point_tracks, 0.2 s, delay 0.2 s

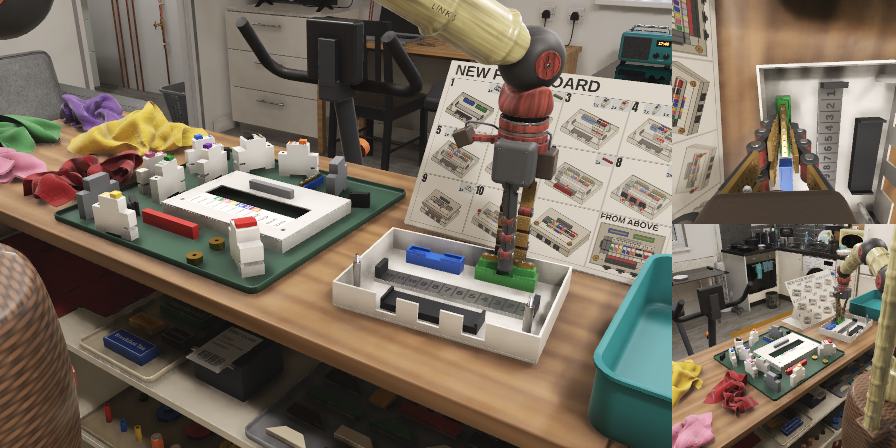R 248 44 930, 1 91 42, -48 37 -80, 13. Base. Camera 480, 0 -91 -42
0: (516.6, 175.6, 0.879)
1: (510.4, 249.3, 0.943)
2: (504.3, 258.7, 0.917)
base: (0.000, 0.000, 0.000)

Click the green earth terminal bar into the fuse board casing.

0: (516.8, 173.9, 0.879)
1: (510.1, 248.5, 0.940)
2: (505.1, 256.2, 0.919)
